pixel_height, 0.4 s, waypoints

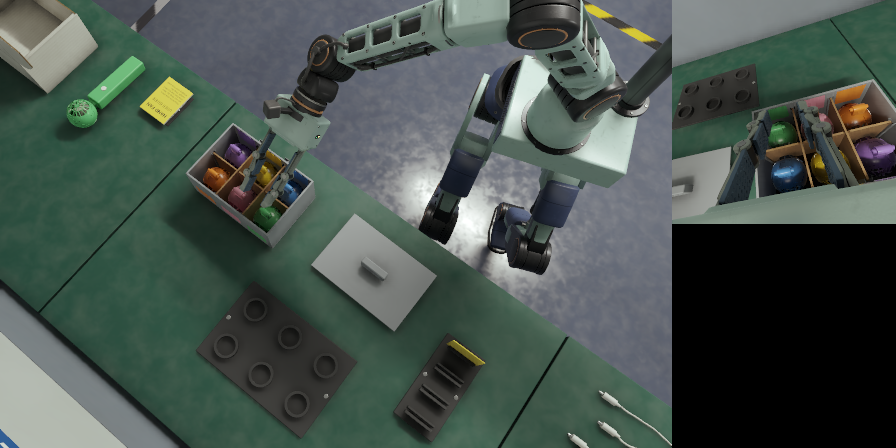R -148 947 385, -51 60 -62, -78 -1 63, 41. Base. Camera 1083, 0 95 31, 100 0 0

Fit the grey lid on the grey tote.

R328227126500500499539 B500500500
